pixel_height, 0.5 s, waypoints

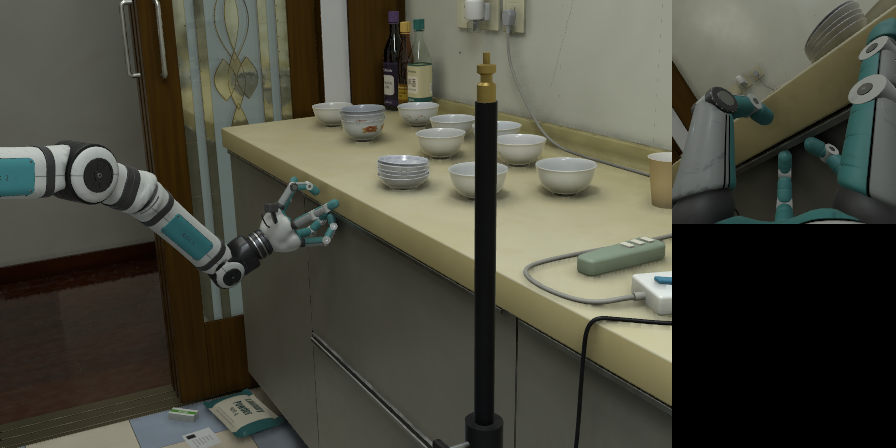R -46 480 1706, 83 -40 38, 37 92 16, 51, tips 0 -32 133, 112 -36 130, 19 28 134, -19 28 134, -110 -35 132. Base. Camera 695, -1 30 96, 100 5 0

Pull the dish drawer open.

R320201218500500502488t500500500i501499499m500495499r500495499l497499497 B500500500
